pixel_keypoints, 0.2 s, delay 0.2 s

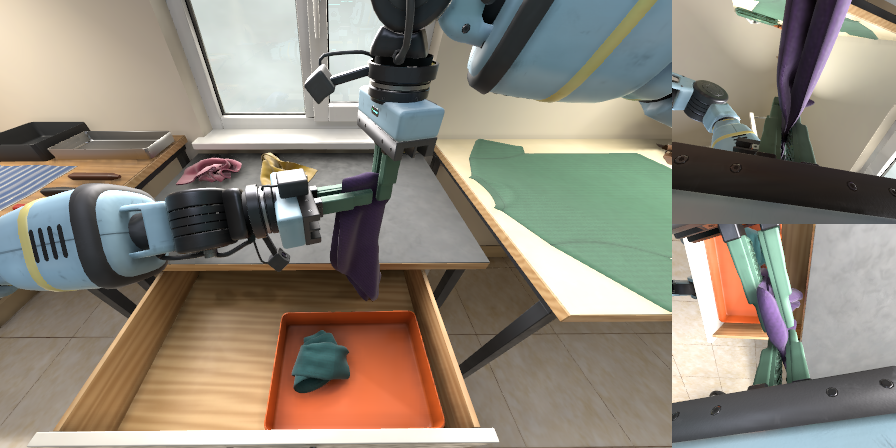R 66 -52 327, 0 73 68, -28 -65 70, 6. L 36 -43 322, 96 -19 22, -29 -65 71, 7. Base. Head 0 43. Camera 610, 0 -73 -68

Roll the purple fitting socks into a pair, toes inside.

R559308503549457487538434517 L440476498522448491528462501 B500500500
